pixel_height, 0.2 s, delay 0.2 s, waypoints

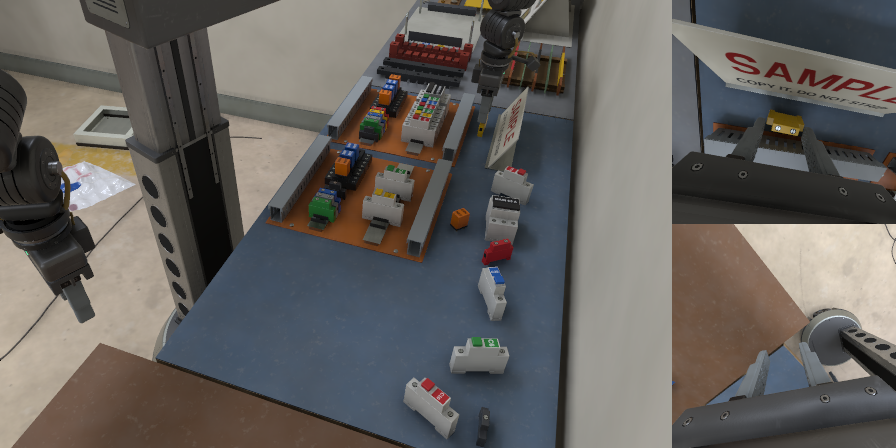R -338 539 459, 0 100 0, -68 0 73, 42. L 372 658 1171, 0 100 0, -37 0 -93, 52. Base. Camera 712, 0 66 75, 100 -1 0

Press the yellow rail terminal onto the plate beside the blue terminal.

R075300173499500500500 L483114045500501501469 B500500500
